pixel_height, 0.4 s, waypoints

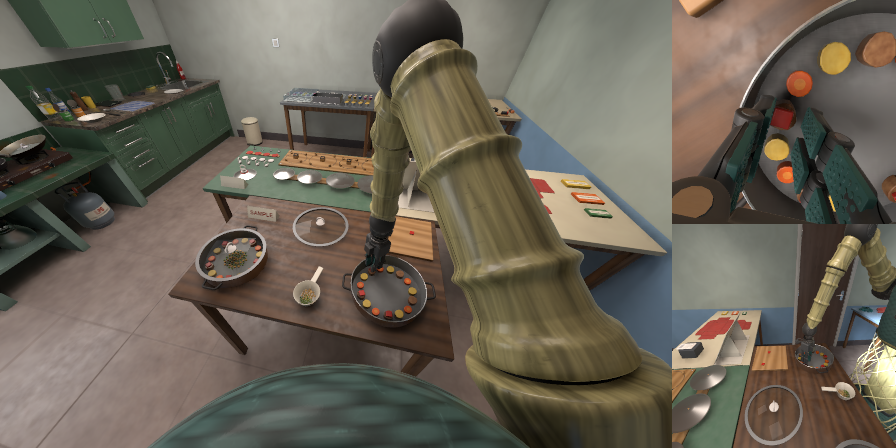R 152 731 537, 0 100 0, 49 0 -87, 27. Camera 803, 0 69 72, 100 0 0

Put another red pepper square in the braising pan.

R378248093499486499500
